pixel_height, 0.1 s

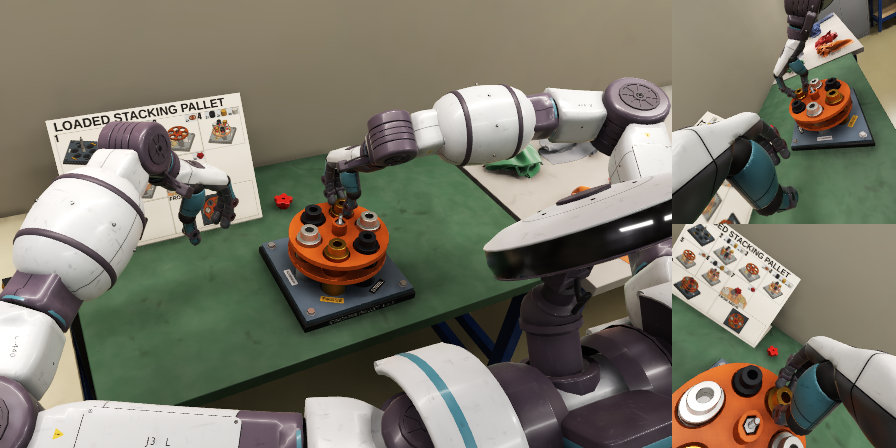R 71 767 1025, 0 100 1, -46 -1 89, 26, tips 21 34 153, 34 78 154, 8 82 155. L -186 727 869, 1 100 0, -55 1 -83, 47, tips 22 -25 153, 34 -91 154, 9 -92 155. Base. Camera 921, 5 63 78, 100 -8 0

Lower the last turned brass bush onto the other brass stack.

R341201153500500500501t500499500i500501500m500501500 L207225194500500500501t500501500i500500500m500500500 B500500500
